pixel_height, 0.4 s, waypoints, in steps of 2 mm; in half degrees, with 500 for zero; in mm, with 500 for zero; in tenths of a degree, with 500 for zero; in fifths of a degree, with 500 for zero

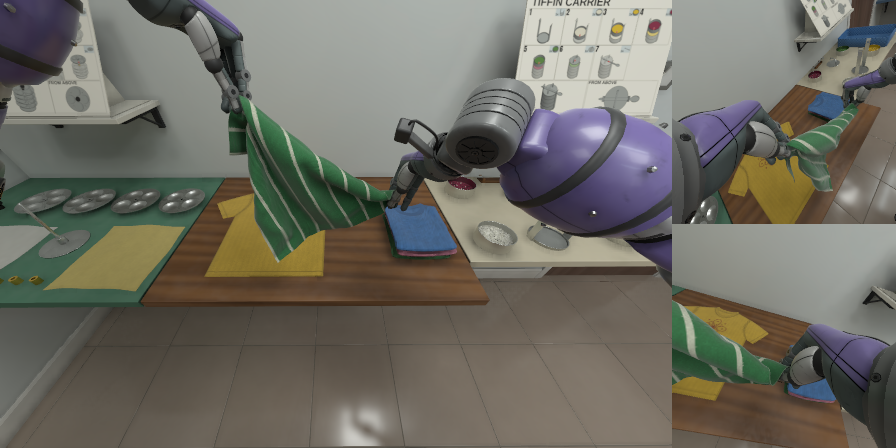R 113 269 365, -30 95 3, 18 2 98, 0, tips 15 46 124, 22 52 126, 7 52 126, -13 47 122. L -148 90 367, 15 98 -16, -49 -7 -87, 0, tips 14 -47 124, 22 -54 126, 3 -49 126, -12 -47 122. Base. Head 0 42. Camera 1332, 0 67 74, 100 0 0

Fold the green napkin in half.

R411185553489490469500t506541473i497473485m498486492 L231134600496473509500t508457473i497529485m503515491r500500500 B500500500
